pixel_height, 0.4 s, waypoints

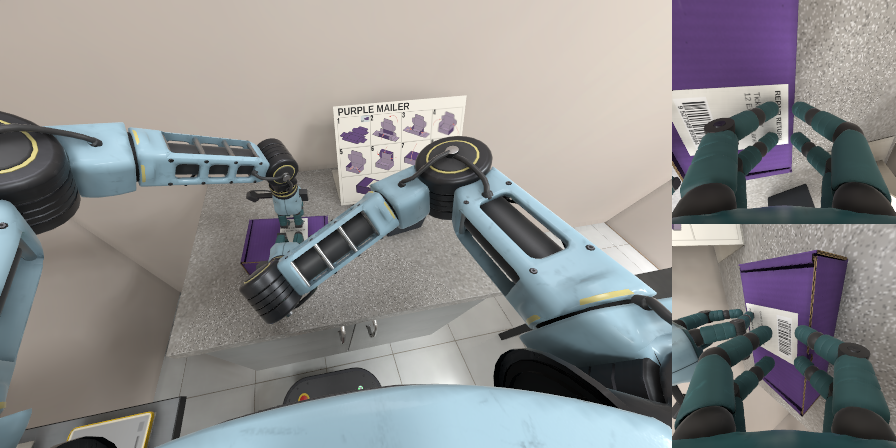R -101 470 280, -4 70 72, 4 72 -69, 21, tips 19 -19 131, 19 18 131, -19 19 131, -19 -18 131. L -116 483 396, -1 98 19, -6 -19 98, 12, tips 19 15 131, 19 -13 131, -19 -14 131, -19 15 131. Base. Camera 570, 0 79 61, 100 0 0

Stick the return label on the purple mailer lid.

R329243124466499498529t500485500i500515500m500514500r500485500 L293224076502500500503t500500500i500497501m500499500r500499500 B500500500
